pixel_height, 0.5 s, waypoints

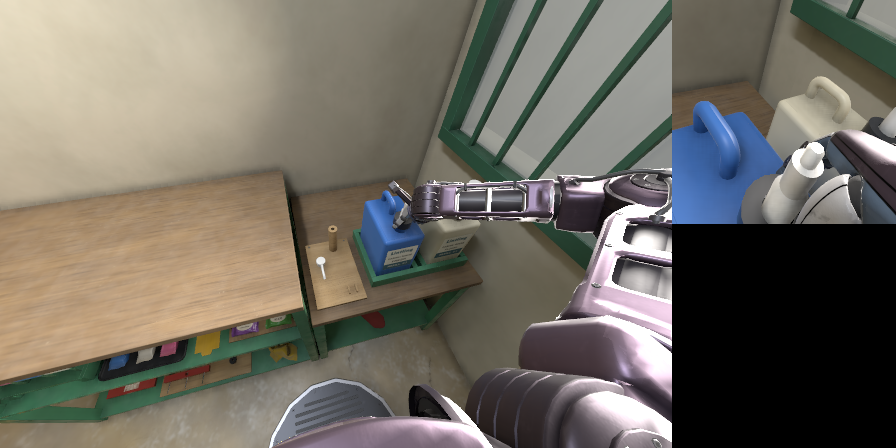R 192 473 432, -31 93 19, 72 10 68, 59, tips 13 3 104, 20 75 105, 5 75 105, -8 35 51, -18 33 46. Base. Head -14 49. Camera 735, 0 75 66, 100 0 0

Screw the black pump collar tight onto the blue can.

R403219261501404500501t500500500i500501500m500500500r500500503l501499504 B500500500
